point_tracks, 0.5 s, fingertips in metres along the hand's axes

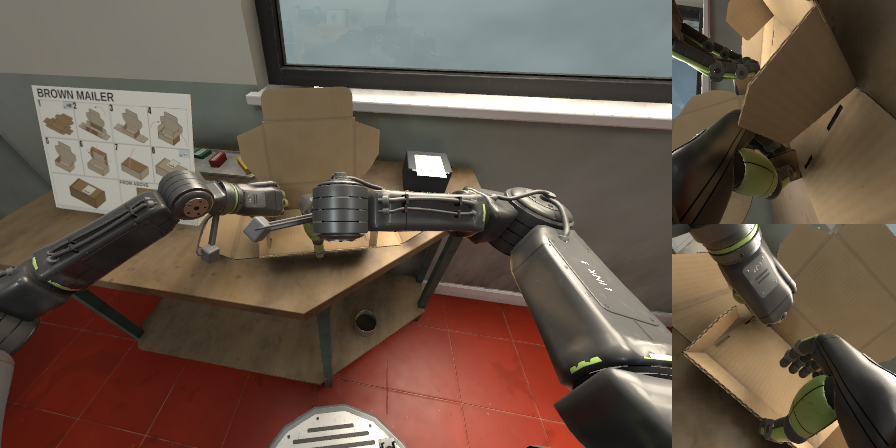R -45 23 497, -3 60 80, -28 -77 57, 67, tips 15 4 124, 21 86 126, 4 86 125, -12 87 122, -27 88 109. L -158 -33 596, -9 4 100, -99 8 -10, 0, tips 16 -38 124, 21 -50 126, 4 -50 124, -13 -50 121, -26 -51 109. Base. Head -5 44. Camera 423, 0 -72 -69
0: (310.3, 194.1, 0.401)
1: (318.4, 251.7, 0.473)
2: (308.6, 218.1, 0.522)
3 thumb: (0.015, 0.004, 0.124)
4 index: (0.021, 0.086, 0.126)
5 middle: (0.004, 0.086, 0.125)
6 ring: (-0.012, 0.087, 0.122)
7 little: (-0.027, 0.088, 0.109)
10: (261.5, 204.2, 0.477)
11: (267.7, 209.9, 0.595)
12: (275.8, 209.3, 0.597)
13 thumb: (0.016, -0.038, 0.124)
14 index: (0.021, -0.050, 0.126)
15 middle: (0.004, -0.050, 0.124)
16 ring: (-0.013, -0.050, 0.121)
17 little: (-0.026, -0.051, 0.109)
base: (0.000, 0.000, 0.000)
head: (-0.092, 0.764)

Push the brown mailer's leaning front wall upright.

0: (311.3, 174.3, 0.420)
1: (317.9, 229.6, 0.496)
2: (310.1, 204.1, 0.536)
3 thumb: (0.015, 0.010, 0.125)
4 index: (0.021, 0.086, 0.125)
10: (261.8, 204.7, 0.477)
11: (267.9, 210.1, 0.595)
12: (276.2, 209.6, 0.597)
13 thumb: (0.020, -0.075, 0.104)
14 index: (0.018, -0.024, 0.112)
15 middle: (0.004, -0.044, 0.120)
16 ring: (-0.012, -0.050, 0.121)
